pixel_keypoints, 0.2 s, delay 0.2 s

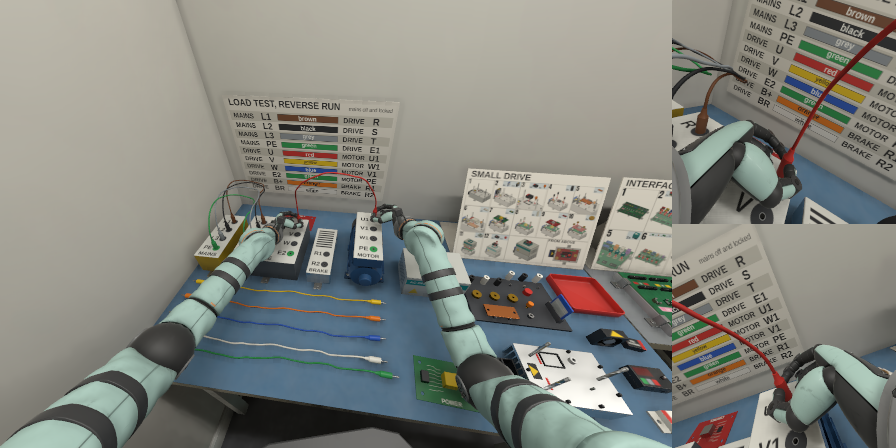R 114 -33 698, -81 -3 59, 51 -55 67, 2, tips 15 28 90, 17 48 91, 5 38 52. L -118 -14 759, 79 -4 62, 54 54 -65, 2, tips 16 -28 90, 17 -48 91, 5 -38 53. Base. Head -7 36. Camera 602, 1 -75 -66

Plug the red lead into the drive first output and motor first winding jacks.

R574485504535486509536483500t502512495i501488493m500500500 L430495504465495508464492499t500493497i500508496m500500499 B500500500
